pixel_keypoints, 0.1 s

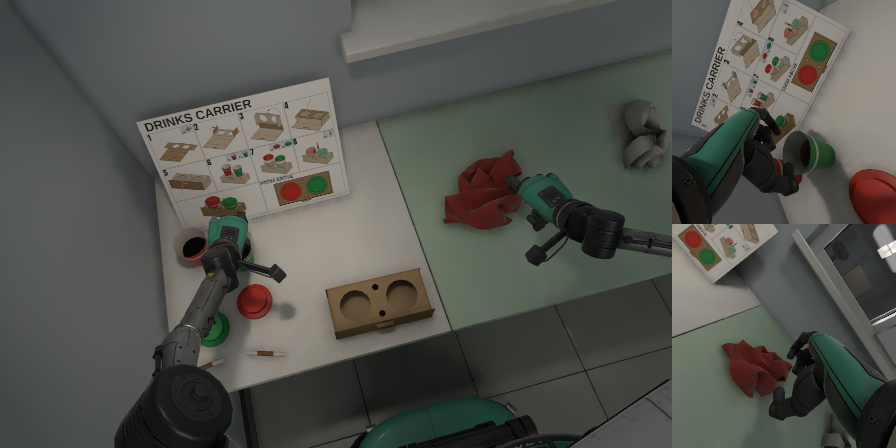R 380 -38 950, 8 15 99, -48 -86 17, 31, tips 16 15 107, 16 78 108, 6 43 74, -10 40 66, -21 39 60. L -223 45 1010, -26 30 92, -12 93 -34, 30, tips 16 -16 107, 16 -78 108, 7 -43 74, -10 -40 66, -22 -39 60. Base. Camera 1035, -5 -42 -90

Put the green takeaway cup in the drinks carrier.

R703454499688485500677458499t500500500i500500500m500500500r500500500l500500500 L399503503393545501396512502t500500500i500501501m500500501r500500499l500501500 B500500500
